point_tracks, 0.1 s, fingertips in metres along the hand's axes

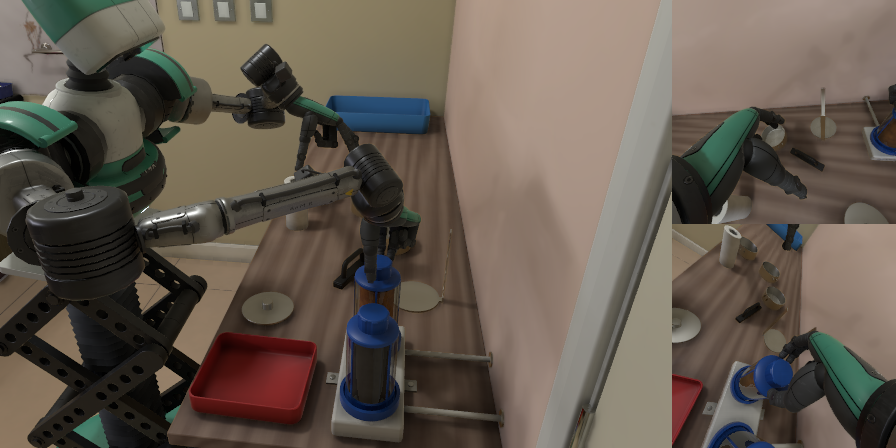R 69 63 834, 0 88 47, 36 -44 82, 52, tips 17 13 124, 23 81 125, 6 80 125, -10 42 57, -22 41 52. L -16 -123 1040, 11 98 17, -95 15 -27, 96, tips 15 12 123, 23 -106 124, 6 -106 125, -10 -40 66, -21 -39 60. Base. Camera 656, 0 -88 -48
0: (381.8, 194.1, 0.777)
1: (371.4, 274.3, 0.804)
2: (384.7, 251.6, 0.863)
3 thumb: (0.017, 0.013, 0.124)
4 index: (0.023, 0.081, 0.125)
5 middle: (0.006, 0.080, 0.125)
6 ring: (-0.010, 0.042, 0.057)
7 little: (-0.022, 0.041, 0.052)
10: (320.0, 99.3, 1.019)
11: (298.5, 164.5, 1.024)
12: (354.2, 157.5, 1.056)
13 thumb: (0.015, 0.012, 0.123)
14 index: (0.023, -0.106, 0.124)
15 middle: (0.006, -0.106, 0.125)
16 ring: (-0.010, -0.040, 0.066)
17 little: (-0.021, -0.039, 0.060)
base: (0.000, 0.000, 0.000)

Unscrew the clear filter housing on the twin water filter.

0: (381.8, 193.7, 0.778)
1: (362.9, 270.7, 0.812)
2: (392.7, 253.3, 0.858)
3 thumb: (0.016, 0.012, 0.124)
4 index: (0.024, 0.080, 0.125)
6 ring: (-0.010, 0.041, 0.063)
7 little: (-0.021, 0.039, 0.056)
10: (320.2, 99.3, 1.020)
11: (298.7, 164.4, 1.025)
12: (354.4, 157.4, 1.057)
16 ring: (-0.010, -0.040, 0.067)
